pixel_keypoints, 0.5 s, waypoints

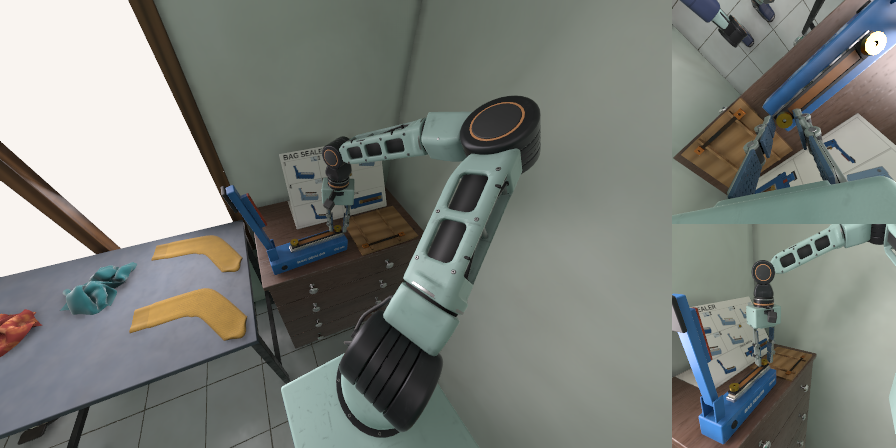R 7 5 791, 0 68 73, -100 -5 5, 34. Base. Camera 687, 0 -69 -72

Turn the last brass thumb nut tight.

R501462501505494522496508479
